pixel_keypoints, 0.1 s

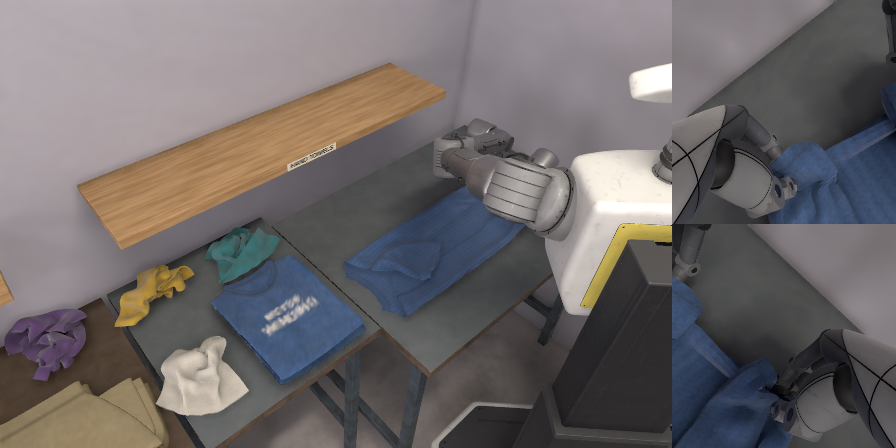R 629 -49 1701, -13 82 55, 66 -34 67, 0, tips 18 47 132, 27 64 135, 6 63 135, -11 59 132. L 510 -144 1802, -15 81 56, -72 30 -62, 1, tips 18 -46 132, 23 -63 135, 6 -64 135, -11 -59 132. Base. Camera 1139, 0 -74 -67

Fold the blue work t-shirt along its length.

R704421488690471491693468491t503529485i495479491m500490496r500499500 L656383488644430492647429489t503471485i499521491m500512495r500501500 B500500500
